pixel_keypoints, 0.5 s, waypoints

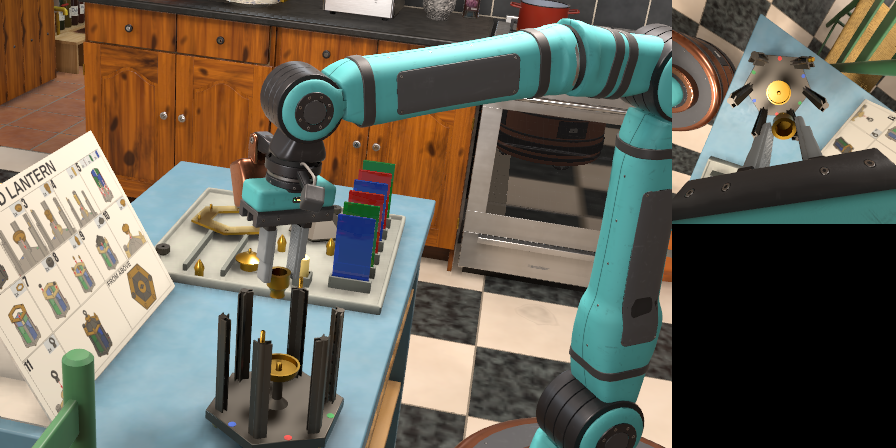R -73 59 1137, -15 92 36, -84 8 -54, 31. Camera 731, 8 -91 -39

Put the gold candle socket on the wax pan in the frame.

R456532514451656506438659520
